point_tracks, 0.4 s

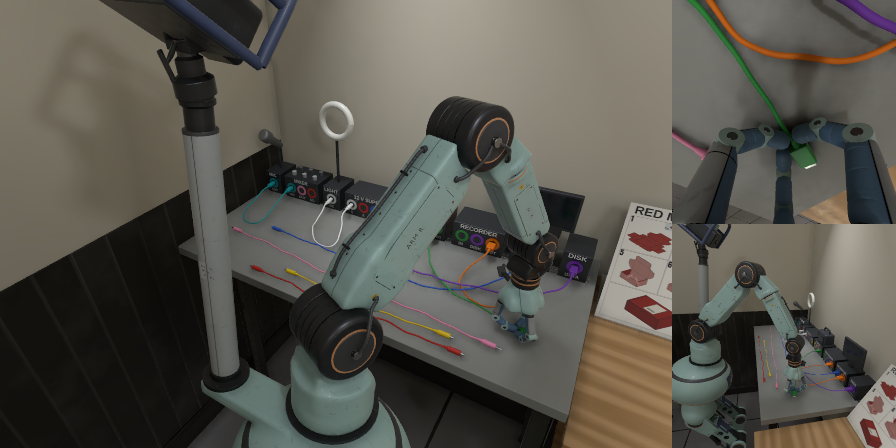R 423 255 1023, 6 85 52, 94 12 -32, 9, tips 0 -2 132, 16 9 132, -15 9 132. Base. Camera 786, -4 -84 -54
0: (521.3, 291.6, 0.961)
1: (506.6, 329.4, 1.027)
2: (519.7, 331.8, 1.018)
3: (0.000, -0.002, 0.132)
4: (0.016, 0.009, 0.132)
5: (-0.015, 0.009, 0.132)
base: (0.000, 0.000, 0.000)

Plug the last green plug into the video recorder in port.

0: (521.4, 292.7, 0.962)
1: (508.3, 330.7, 1.027)
2: (518.2, 332.6, 1.020)
3: (0.000, 0.013, 0.118)
4: (-0.007, -0.005, 0.113)
5: (0.008, -0.005, 0.114)
